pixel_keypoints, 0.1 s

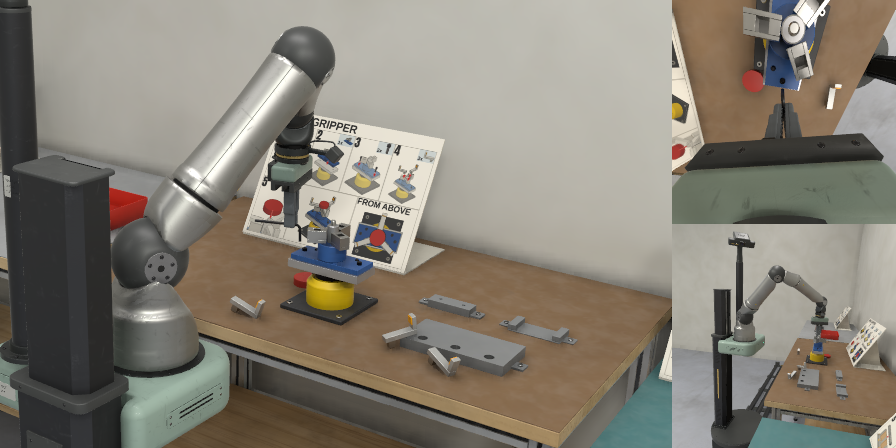R -87 -7 2117, -4 95 32, -29 30 -91, 4. Base. Camera 1691, 4 -95 -32

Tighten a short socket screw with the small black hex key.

R456404500456490499452495501 B500500500
